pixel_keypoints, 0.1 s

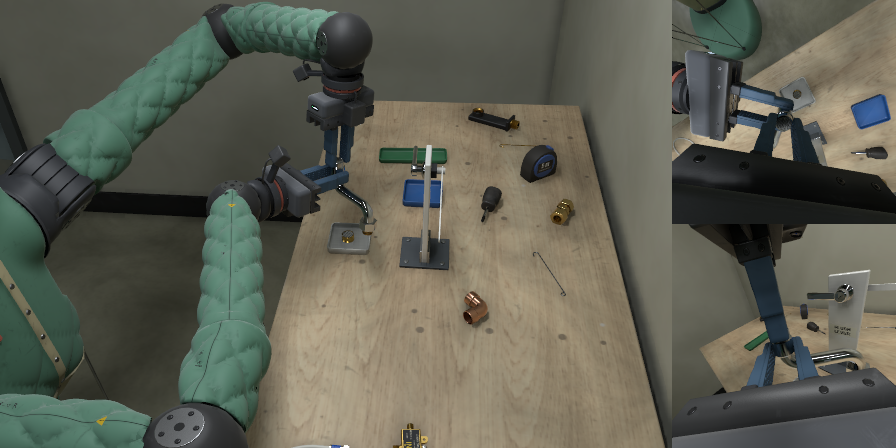R -1 -89 1248, 79 -30 53, 61 46 -65, 26. L 3 -117 1232, -5 84 55, 77 -32 56, 21. Base. Camera 874, -5 -78 -62

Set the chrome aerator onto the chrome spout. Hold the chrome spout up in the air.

R443451499495419493503426505 L505306502513395505489408498 B500500500
